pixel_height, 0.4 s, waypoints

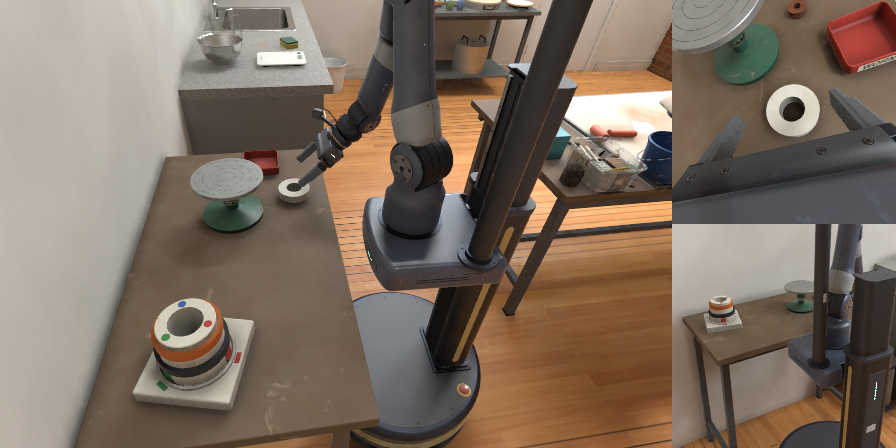R -76 607 930, -72 69 -8, -11 1 99, 110. Base. Camera 700, 2 65 76, 100 -3 0

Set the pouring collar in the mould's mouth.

R303174071501501499500 B500500500
